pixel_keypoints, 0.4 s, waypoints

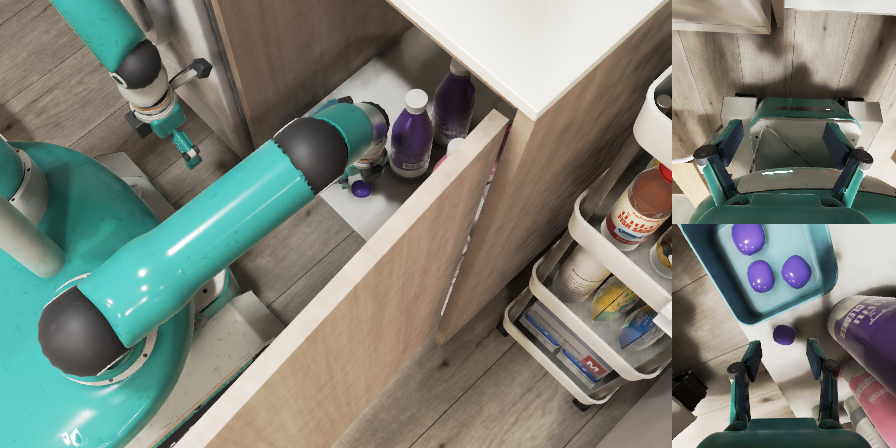R 47 -91 1396, 0 27 96, 93 -34 10, 58. L -268 -135 1244, 4 37 93, 68 67 -30, 96. Camera 1432, -4 -37 -93

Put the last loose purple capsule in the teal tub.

R527397511506442510544422510
